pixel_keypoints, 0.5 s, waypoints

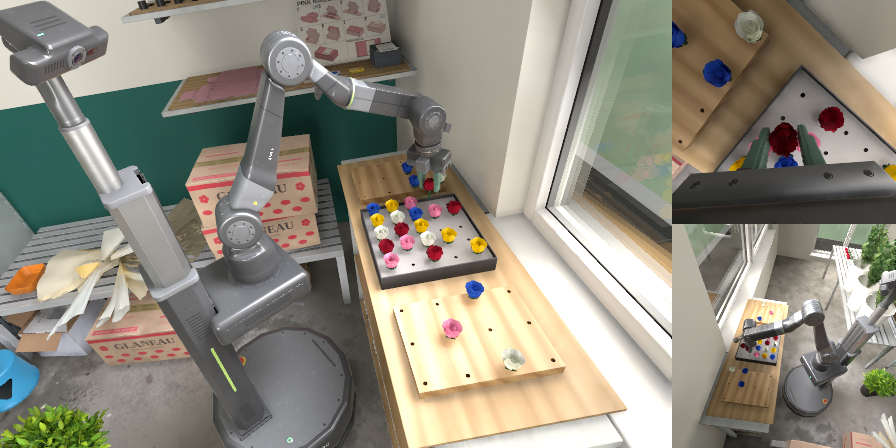R 272 -112 1099, 20 71 67, 78 30 -55, 35. Base. Camera 751, -12 -78 -62

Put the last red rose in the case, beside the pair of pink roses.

R591395510585443508599449512 B500500500
